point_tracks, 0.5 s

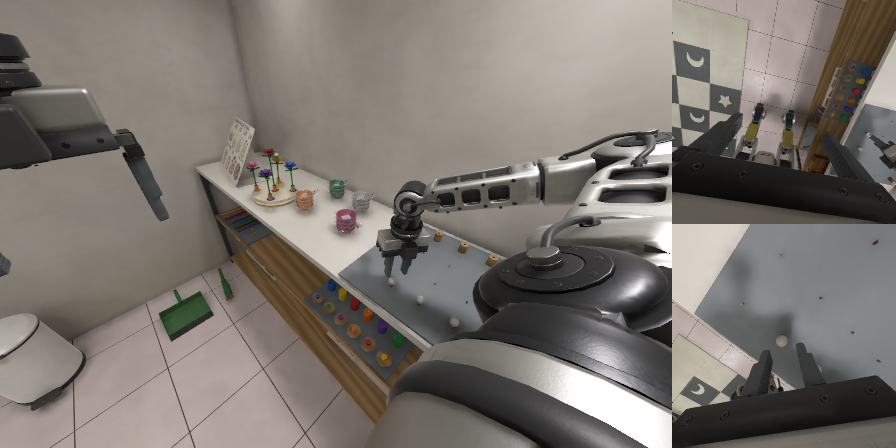R 156 119 580, 0 82 57, 98 -10 16, 34. L -247 7 223, 0 82 57, 71 -41 58, 110. Base. Head -45 35. Camera 503, 0 -82 -57
0: (403.4, 232.0, 0.512)
1: (385.1, 270.4, 0.576)
2: (404.9, 267.6, 0.585)
10: (-24.8, 89.5, 0.154)
11: (161.8, 206.0, 0.260)
12: (-20.1, 263.0, 0.185)
base: (0.000, 0.000, 0.000)
head: (-0.785, 0.609)

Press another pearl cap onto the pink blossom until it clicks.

0: (398.5, 240.8, 0.531)
1: (381.7, 276.9, 0.596)
2: (401.0, 274.1, 0.604)
